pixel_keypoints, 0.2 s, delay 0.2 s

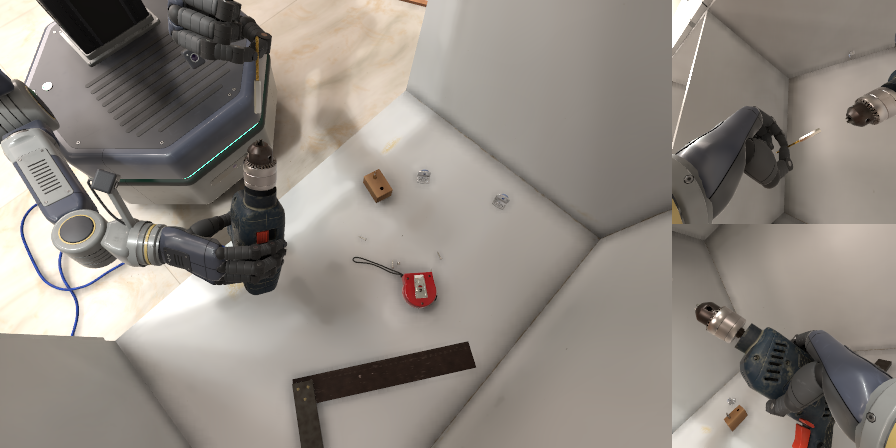R -113 9 529, 78 -30 55, 62 54 -57, 80, tips 12 -1 124, 20 94 125, 4 94 125, -13 95 121, -28 97 106. L -77 -174 356, 85 50 -17, 44 -50 75, 0, tips 17 -38 106, 19 -51 108, 7 -45 65, -10 -42 58, -21 -41 52. Camera 828, -2 -33 -94

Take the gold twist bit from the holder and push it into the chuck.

R343545490411480481438527496t506539499i499478500m500488499r500493501l501496502 L337198525429265524417270525t500495498i500504498m500500500r500500500l501501501
